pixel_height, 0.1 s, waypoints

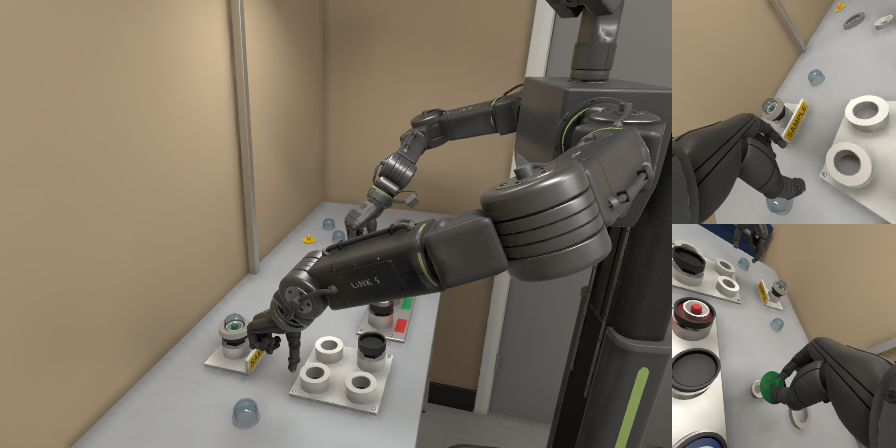R 61 446 965, 0 100 1, -90 0 -43, 1, tips 13 30 104, 13 50 105, 6 38 53, -8 34 48, -18 34 44. L -86 468 604, 1 100 0, 70 0 -71, 30, tips 13 -10 104, 13 -68 105, 5 -36 62, -8 -34 56, -18 -33 50. Base. Camera 547, 0 37 93, 100 -1 0

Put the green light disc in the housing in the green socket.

R385265093500498499499t501512495i502488496m500500499r500500500l500500500 L248386059500501501499t500500500i500501500m500500500r500500499l500500500 B500500500
